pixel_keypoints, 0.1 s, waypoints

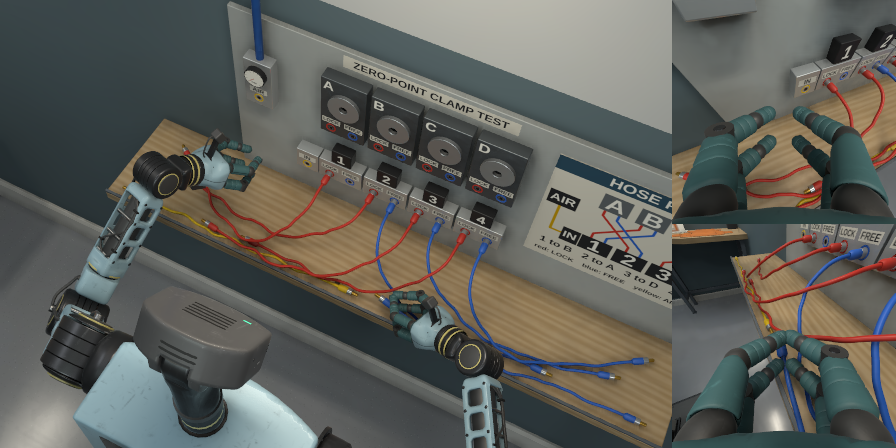R 120 157 1661, -60 -38 71, 76 -54 35, 0, tips 19 -2 130, 19 7 132, -19 9 133, -19 -7 132. L -176 -123 1703, 66 -16 74, 62 68 -40, 17, tips 19 17 131, 19 -16 131, -19 -16 131, -19 17 131. Base. Camera 1559, 2 -53 -85

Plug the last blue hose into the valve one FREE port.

R597626482551589482558580482t500531476i500454458m500452455r500546457 L365416500415413501407399500r500500500 B500500500
